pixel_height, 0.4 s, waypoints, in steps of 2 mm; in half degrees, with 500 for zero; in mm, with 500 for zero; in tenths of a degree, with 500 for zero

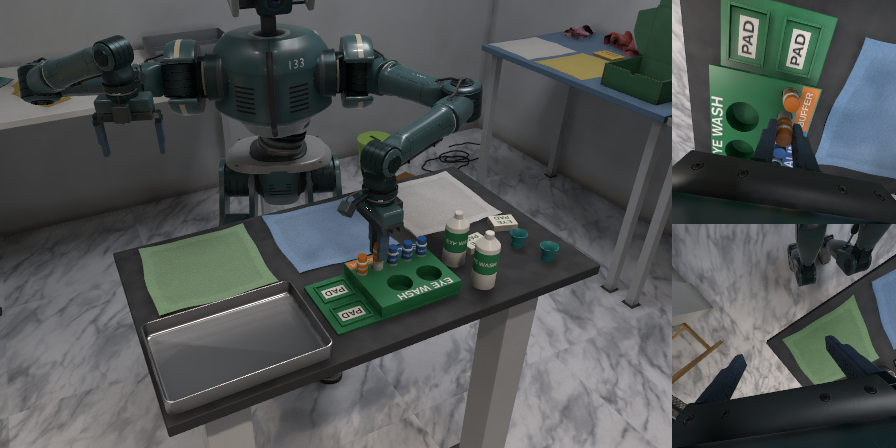R -445 549 1172, 1 100 1, 100 -1 8, 110. L 81 697 989, 1 100 0, -43 0 90, 21. Base. Camera 1575, 0 54 84, 100 1 0

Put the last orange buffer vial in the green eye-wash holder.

R133148512499500501500 L377254434501500500494 B500500500
